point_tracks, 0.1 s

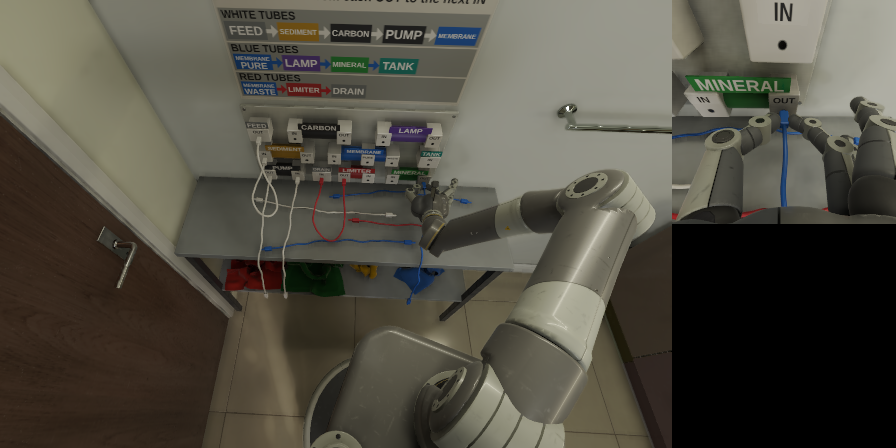R 301 -122 1109, 9 -58 81, 99 9 -5, 8, tips 0 -16 175, 30 95 176, 0 15 178, -30 95 176. Base. Head 22 60. Camera 1781, 0 -50 -86
0: (428.2, 206.3, 1.012)
1: (419.3, 187.0, 1.110)
2: (427.5, 187.6, 1.109)
3: (0.000, -0.016, 0.175)
4: (0.030, 0.095, 0.176)
5: (0.000, 0.015, 0.178)
6: (-0.030, 0.095, 0.176)
base: (0.000, 0.000, 0.000)
head: (0.382, 1.044)

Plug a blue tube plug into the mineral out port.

0: (428.0, 206.0, 1.013)
1: (418.7, 186.7, 1.111)
2: (427.7, 187.5, 1.109)
3: (0.000, -0.019, 0.175)
5: (0.000, 0.016, 0.178)
